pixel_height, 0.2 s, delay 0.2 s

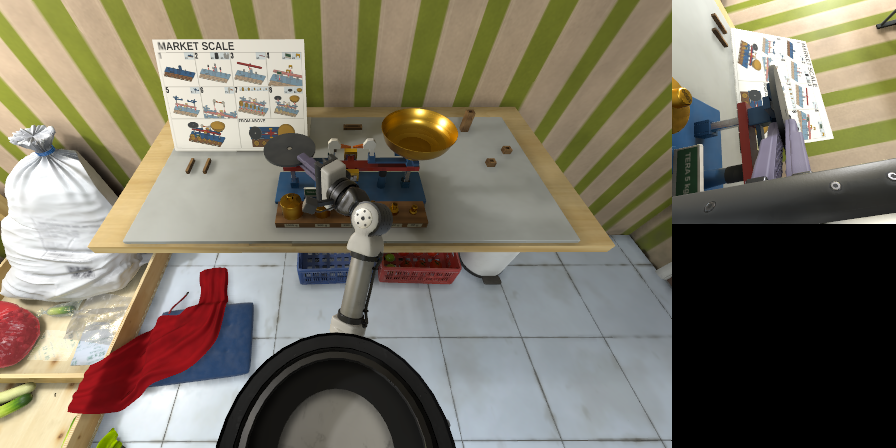R -74 430 519, -65 -1 76, 1 -100 -1, 6. Base. Head 0 52. Camera 585, 0 79 61, 100 0 0

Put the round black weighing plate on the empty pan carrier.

R303161151501500501495 B500500500 E500500
